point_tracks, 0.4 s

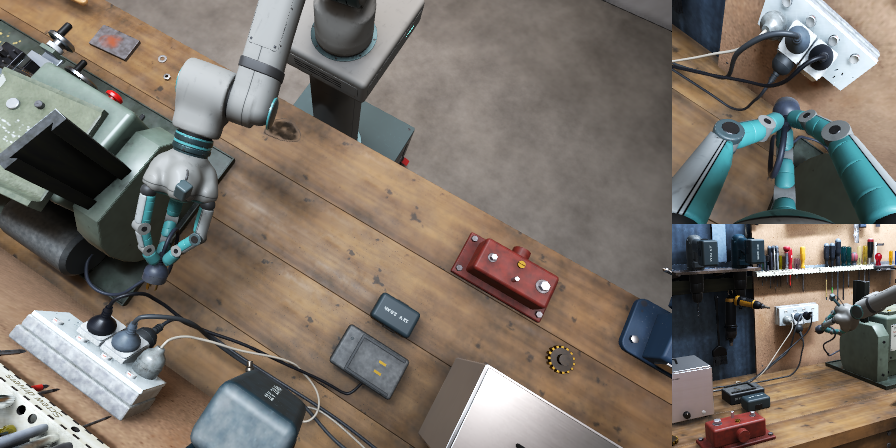R -296 50 649, -33 92 20, -93 -36 8, 6, tips 0 -11 179, 12 8 182, -10 7 180. Camera 867, 0 -27 -96
0: (180.5, 186.4, 0.624)
1: (169.6, 254.6, 0.648)
2: (156.3, 249.2, 0.650)
3: (0.000, -0.011, 0.179)
4: (0.012, 0.008, 0.182)
5: (-0.010, 0.007, 0.180)

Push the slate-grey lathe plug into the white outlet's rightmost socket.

0: (163.4, 190.8, 0.628)
1: (141.5, 259.4, 0.630)
2: (133.1, 254.5, 0.636)
3: (0.000, 0.007, 0.168)
4: (0.002, -0.003, 0.176)
5: (0.008, -0.003, 0.168)
